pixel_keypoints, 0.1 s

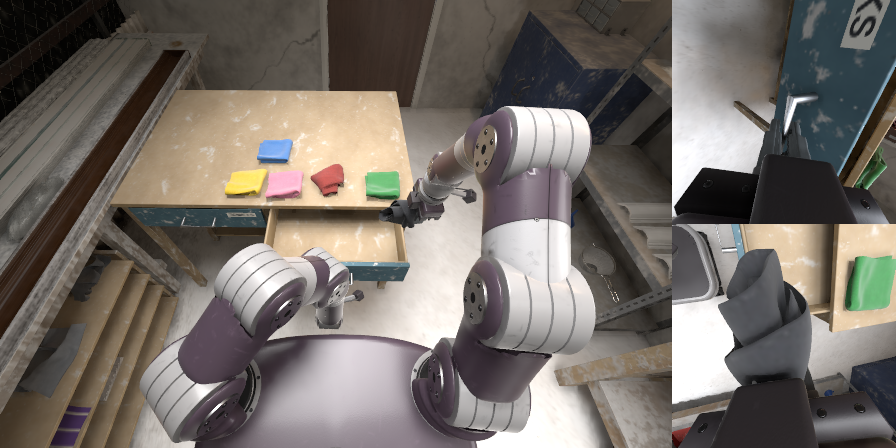R 223 -22 792, -2 40 92, -7 -92 39, 17. L -20 203 978, -1 -18 98, 1 -98 -18, 12. Base. Head 0 55. Camera 1649, 0 -57 -82

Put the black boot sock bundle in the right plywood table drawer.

R593455499581494501578480497 L493615492493587494493596492 B500500500 E499500
